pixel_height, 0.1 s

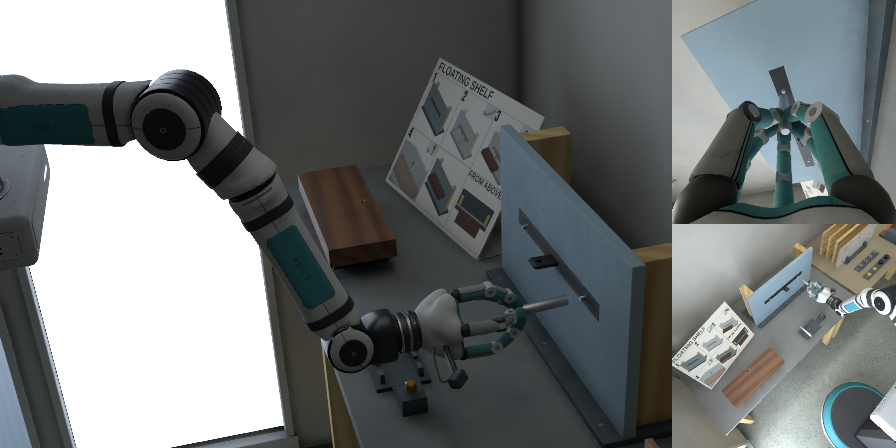R 190 832 1272, 98 0 20, -19 30 93, 9, tips 0 -13 145, 13 -5 145, 7 11 145, -7 9 144, -11 -3 144. Base. Camera 1002, -4 46 89, 100 9 0

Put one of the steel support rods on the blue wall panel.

R517310170500500500505t500522484i469511473m483475476r518476475l527508478 B500500500
